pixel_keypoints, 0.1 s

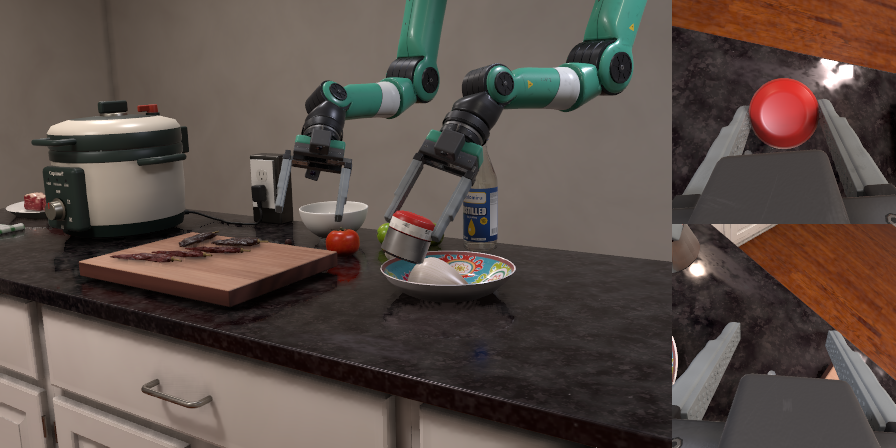R -41 -24 1143, -11 76 -64, -99 -15 -2, 80. L 109 -2 1033, -48 82 -30, -85 -36 39, 61. Base. Camera 352, -4 -98 -20

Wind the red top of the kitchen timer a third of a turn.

R487407512516494514454474499 L598388520537470513580503528
